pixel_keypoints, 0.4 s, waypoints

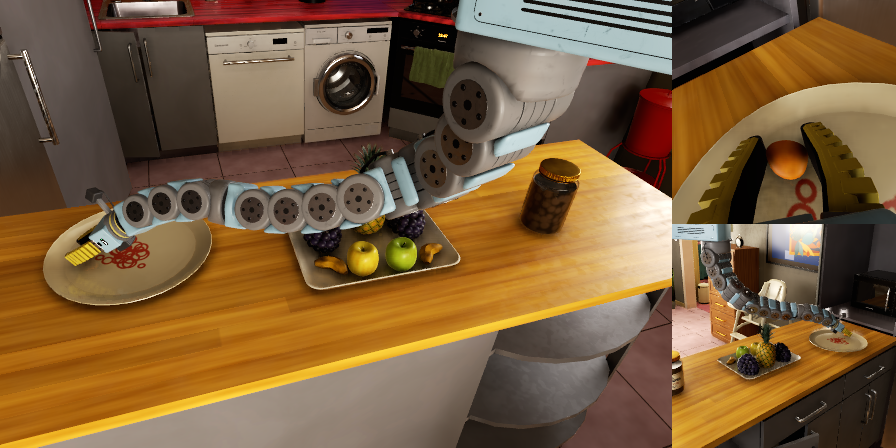R -580 59 1061, -85 41 34, 3 -60 80, 38. Base. Camera 738, 4 -80 -60

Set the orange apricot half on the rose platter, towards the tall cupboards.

R281512508239555510250534505 B500500500
